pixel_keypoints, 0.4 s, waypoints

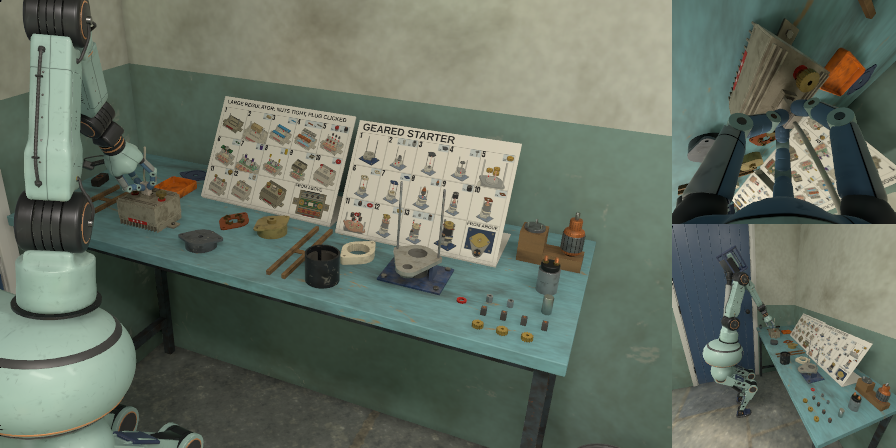R -504 -98 1716, 22 59 78, 38 -79 49, 10, tips 0 -2 143, 17 7 146, -16 7 146. Base. Camera 783, 1 -90 -44

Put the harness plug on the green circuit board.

R286395503306446504311437502t500504497i483494492m516493492 B500500500
